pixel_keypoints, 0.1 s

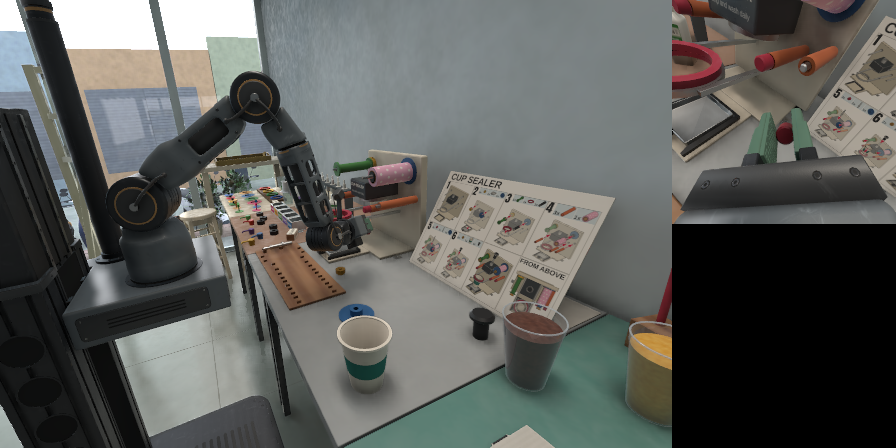R 81 8 919, 57 -12 81, 74 -34 -58, 21. Base. Camera 452, -7 -95 -32

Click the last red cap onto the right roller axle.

R502513513522500504529493507 B500500500
